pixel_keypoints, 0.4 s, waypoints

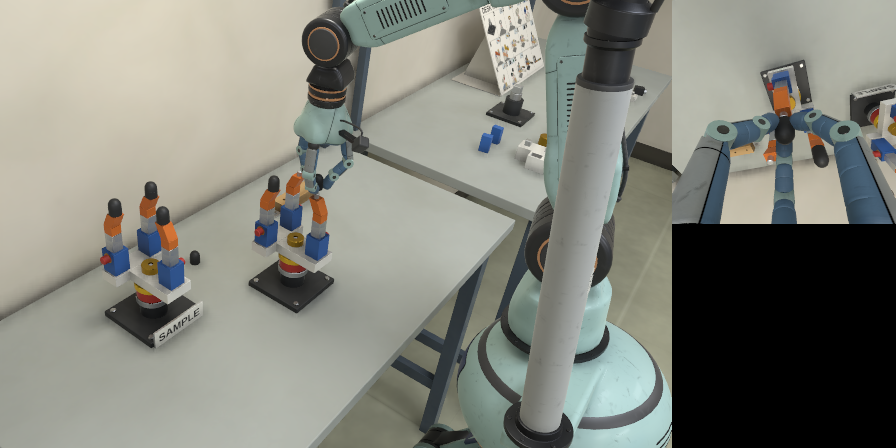R -31 -72 1076, -10 81 58, -98 1 -19, 14, tips 0 -14 146, 13 8 146, -13 8 146. Base. Camera 1609, 11 -82 -57

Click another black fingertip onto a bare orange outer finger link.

R488345505487440503475441506t500516492i481489488m521489487 B500500500
